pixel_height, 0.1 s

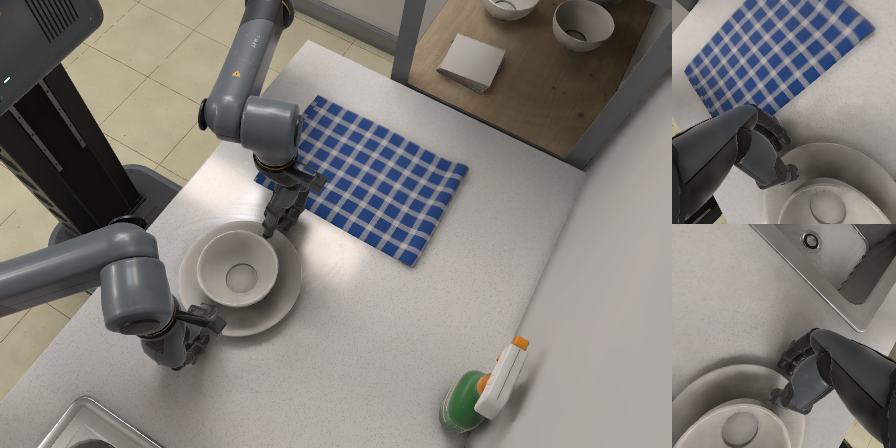R -173 814 222, 30 78 56, -37 63 -68, 31, tips 17 23 123, 26 71 125, 6 70 124, -15 70 121. L -69 812 394, -33 78 -53, -42 -63 -66, 31, tips 17 -23 124, 26 -70 125, 6 -70 125, -15 -71 121. Camera 848, 3 90 44, 100 -4 0

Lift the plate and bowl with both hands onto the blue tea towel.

R204323027500500500501t500500500i500499500m500500500r500500500 L275228028500500500499t500500500i500500500m500501500r500500500
